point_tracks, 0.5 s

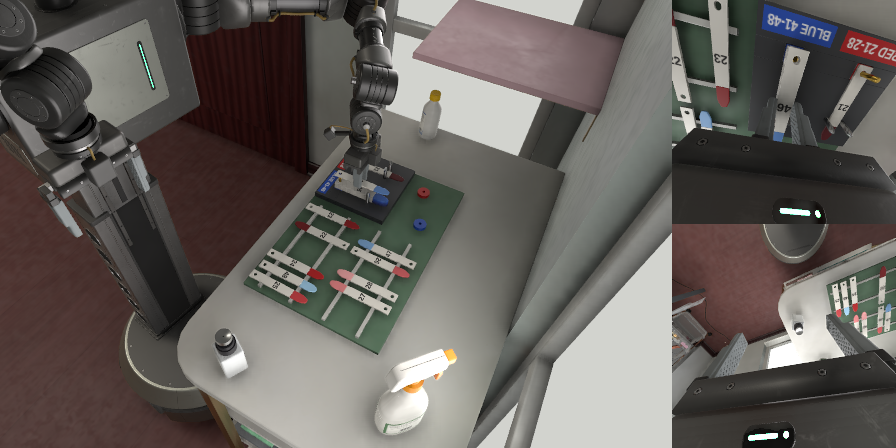R -349 -30 727, -2 64 77, 63 -59 51, 110. L 63 -116 1229, -2 64 77, 49 -67 56, 20. Base. Camera 952, 2 -64 -77
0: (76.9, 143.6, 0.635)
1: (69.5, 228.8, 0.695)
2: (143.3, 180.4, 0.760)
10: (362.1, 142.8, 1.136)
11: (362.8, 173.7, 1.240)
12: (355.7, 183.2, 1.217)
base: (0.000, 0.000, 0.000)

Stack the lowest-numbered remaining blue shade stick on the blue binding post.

0: (77.0, 143.6, 0.635)
1: (69.6, 228.8, 0.695)
2: (143.4, 180.4, 0.760)
10: (361.6, 147.4, 1.147)
11: (362.0, 178.0, 1.250)
12: (355.6, 186.5, 1.229)
